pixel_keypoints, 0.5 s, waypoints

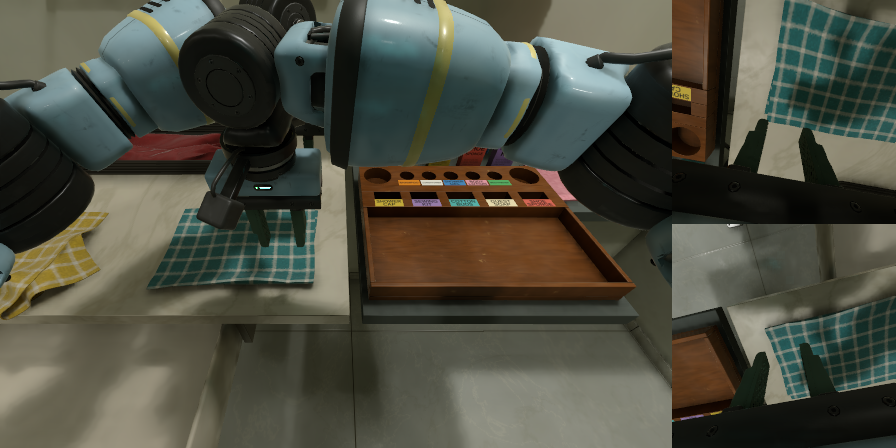R -71 16 380, 1 66 75, -100 0 1, 36. L -69 -93 488, 0 71 71, -100 0 0, 36. Base. Head 0 45. Camera 1202, 0 -71 -71

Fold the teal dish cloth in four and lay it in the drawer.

R428405501 L450310501 B500482500
